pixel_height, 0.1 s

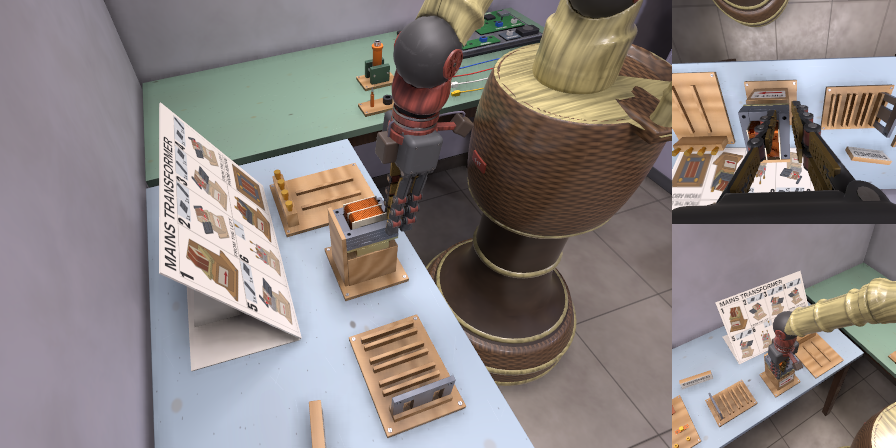R 71 521 496, -10 99 -4, 33 -1 -94, 23. Base. Camera 680, -4 73 68, 100 6 0

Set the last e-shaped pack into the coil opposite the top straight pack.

R396211169 B500500500
